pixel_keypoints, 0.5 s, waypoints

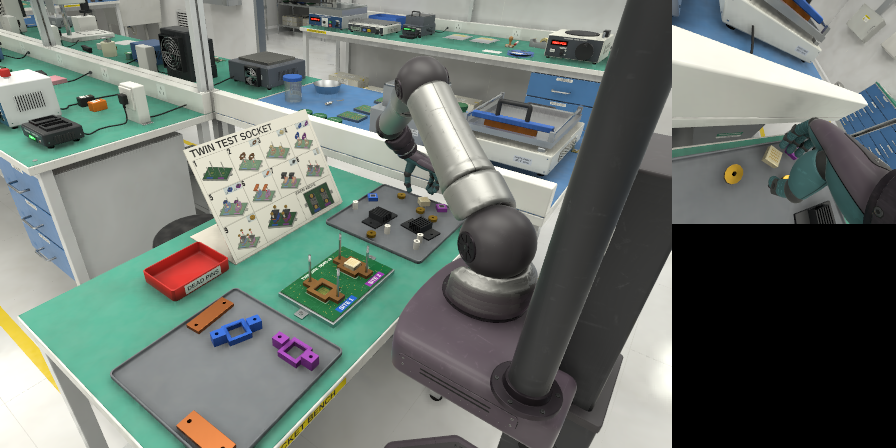R 251 -108 1353, -2 85 52, 98 -8 16, 44, tips 15 17 124, 21 76 125, 4 76 125, -12 77 122, -27 79 109. Base. Camera 680, 1 -85 -53

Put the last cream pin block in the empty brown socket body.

R587402512573457512593455512t500500500i500500500m500500500r500500500l500500500
